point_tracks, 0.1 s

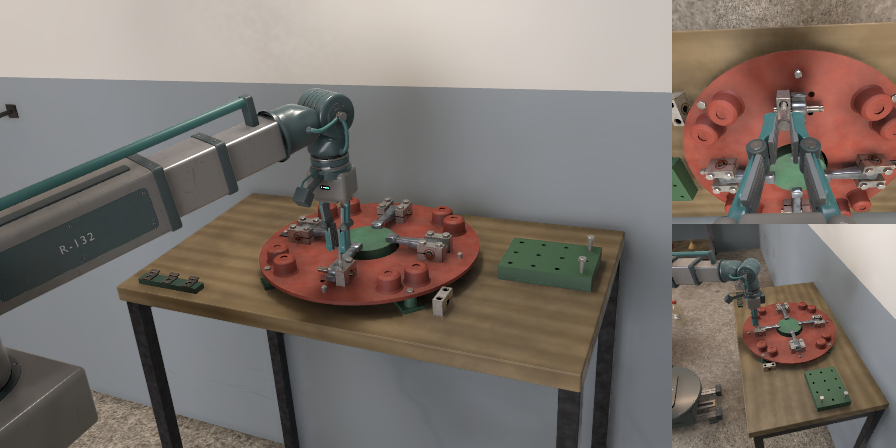R 4 29 1235, 9 90 42, -89 -11 44, 12. Camera 1468, -9 -91 -41
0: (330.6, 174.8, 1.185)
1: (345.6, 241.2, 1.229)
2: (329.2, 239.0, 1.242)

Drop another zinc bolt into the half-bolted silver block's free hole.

0: (331.6, 184.3, 1.192)
1: (343.5, 249.4, 1.238)
2: (333.1, 248.0, 1.247)
